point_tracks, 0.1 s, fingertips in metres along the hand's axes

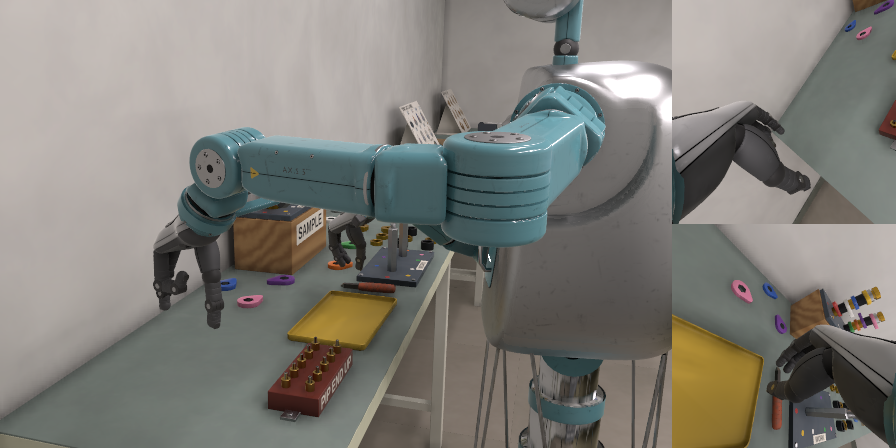R 31 78 1414, 15 90 40, -73 -17 66, 26, tips 15 26 125, 21 68 126, 4 68 125. L -183 104 843, 0 97 25, 79 15 -59, 51, tips 15 -1 125, 15 -92 125, 6 -44 74. Base. Camera 517, 0 -97 -25
0: (341.8, 207.9, 1.366)
1: (358.6, 263.0, 1.398)
2: (341.9, 258.3, 1.429)
3 thumb: (0.015, 0.026, 0.125)
4 index: (0.021, 0.068, 0.126)
5 middle: (0.004, 0.068, 0.125)
10: (181.6, 213.0, 0.813)
11: (206.6, 313.9, 0.822)
12: (168.4, 300.9, 0.864)
13 thumb: (0.015, -0.001, 0.125)
14 index: (0.015, -0.092, 0.125)
15 middle: (0.006, -0.044, 0.074)
base: (0.000, 0.000, 0.000)

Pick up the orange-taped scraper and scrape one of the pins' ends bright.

0: (343.7, 206.7, 1.401)
1: (356.4, 263.2, 1.421)
2: (344.1, 257.6, 1.459)
3 thumb: (0.016, 0.026, 0.124)
5 middle: (0.004, 0.067, 0.126)
10: (181.6, 212.9, 0.813)
11: (206.4, 313.7, 0.822)
12: (168.4, 300.8, 0.864)
